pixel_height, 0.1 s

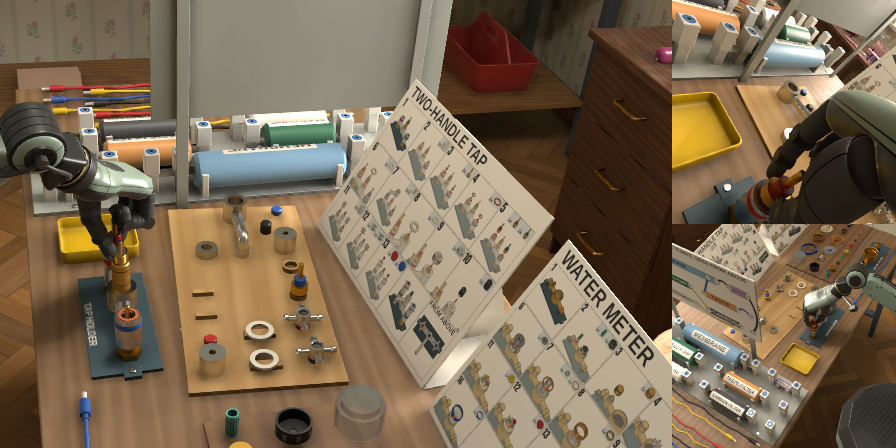R -247 830 1178, 3 100 4, 65 -6 75, 6, tips 11 37 149, 30 71 150, 8 54 84, -13 50 74. Base. Camera 929, 5 55 83, 100 -9 0

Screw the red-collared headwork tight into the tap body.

R115237099500500500494t512515495i494487494m500500499r500500499 B500500500
